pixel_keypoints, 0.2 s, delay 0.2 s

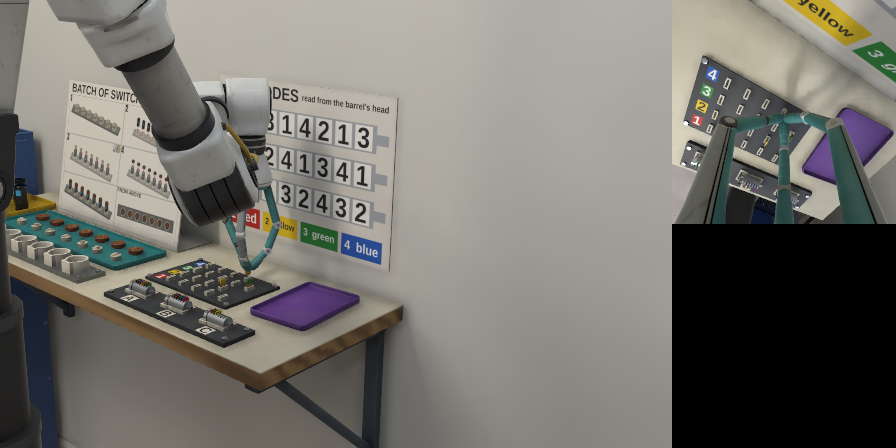R -156 71 1449, -3 96 29, 77 21 -61, 0, tips 0 -7 199, 5 3 199, -5 3 199. Camera 524, 3 -96 -28

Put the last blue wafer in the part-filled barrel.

R403462446399561449409566446t500505498i494496497m508495497
